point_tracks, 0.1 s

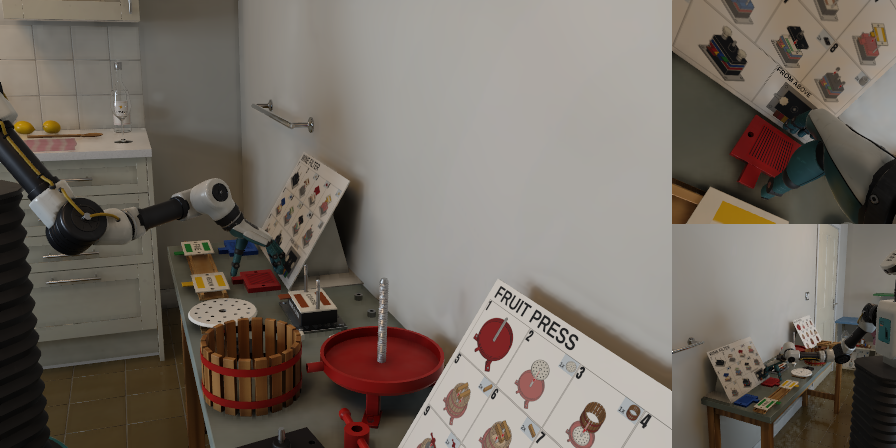R -196 113 1633, -2 96 27, 95 -7 29, 94, tips 15 -8 124, 21 100 126, 4 101 125, -12 102 121, -28 101 104. Base. Camera 596, 1 -96 -27
0: (254.6, 221.8, 1.600)
1: (232.4, 270.8, 1.616)
2: (278.1, 266.7, 1.649)
3: (0.015, -0.008, 0.124)
4: (0.021, 0.100, 0.126)
5: (0.004, 0.101, 0.125)
6: (-0.012, 0.102, 0.121)
7: (-0.028, 0.101, 0.104)
base: (0.000, 0.000, 0.000)

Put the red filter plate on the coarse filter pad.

0: (255.3, 223.2, 1.602)
1: (233.1, 272.2, 1.618)
2: (278.6, 268.1, 1.651)
4: (0.020, 0.101, 0.125)
6: (-0.012, 0.101, 0.121)
